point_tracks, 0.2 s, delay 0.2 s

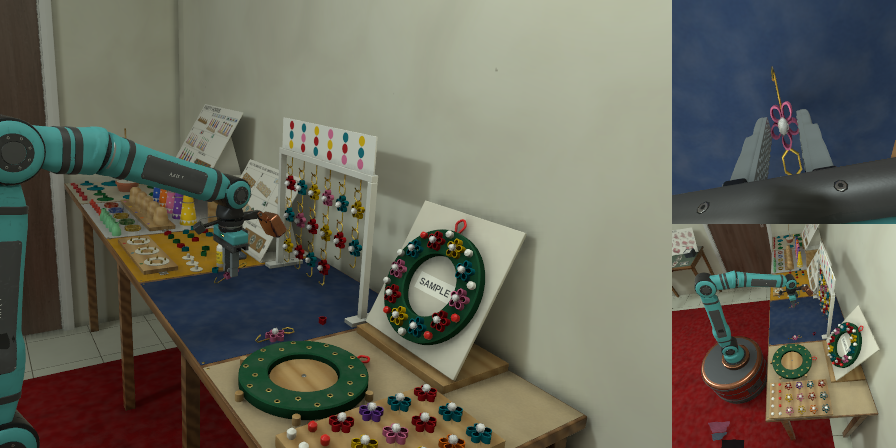R -289 126 1499, -6 94 33, -63 -29 72, 26. Base. Camera 601, 6 -96 -26
0: (229.6, 227.9, 1.460)
1: (233.9, 271.9, 1.483)
2: (225.7, 266.0, 1.516)
base: (0.000, 0.000, 0.000)

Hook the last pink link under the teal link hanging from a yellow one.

0: (235.4, 228.7, 1.410)
1: (251.9, 268.7, 1.456)
2: (244.3, 263.1, 1.487)
